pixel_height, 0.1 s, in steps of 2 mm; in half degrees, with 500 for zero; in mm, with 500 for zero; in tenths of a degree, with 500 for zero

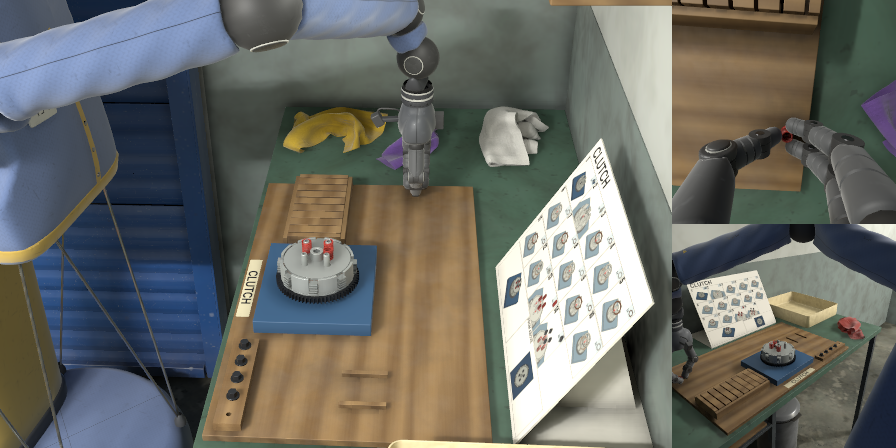R 128 965 1584, 0 100 0, 8 0 100, 4, tips 0 -14 176, 15 11 177, -15 13 177. Base. Camera 1805, -2 56 83, 100 3 0

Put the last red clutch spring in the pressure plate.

R415182420500500500496t500507497i500496498m500494498 B500500500
